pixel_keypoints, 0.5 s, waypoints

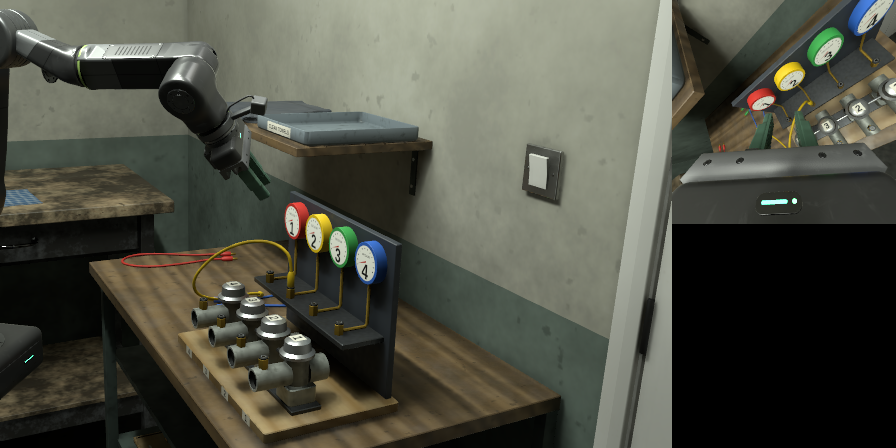R -130 -67 1387, 48 67 57, 4 63 -77, 31. Base. Camera 648, 5 -96 -27

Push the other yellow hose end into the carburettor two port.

R374350616405417604391439612 B500500500
